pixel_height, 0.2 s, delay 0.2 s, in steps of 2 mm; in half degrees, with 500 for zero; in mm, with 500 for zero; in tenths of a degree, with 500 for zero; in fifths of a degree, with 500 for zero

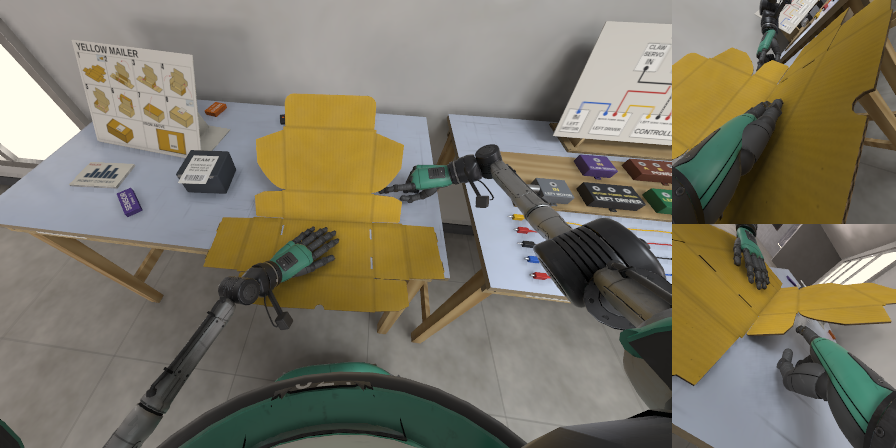R 215 548 487, -26 95 18, -96 -27 2, 0, tips 33 78 95, 26 143 97, 5 40 64, -10 37 59, -22 37 54. L -66 605 299, 18 92 35, -69 37 -62, 29, tips 53 -105 74, 27 -144 97, 5 -153 102, -18 -145 97, -40 -123 85. Base. Head -5 50. Camera 1338, 1 81 59, 100 -1 0

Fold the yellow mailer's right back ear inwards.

R407198394500500499500t501501500i501500500m500499500r500500500l500500500 L309270357496503509485t496502505i510516514m500503504r500499499l500500501 B500500500
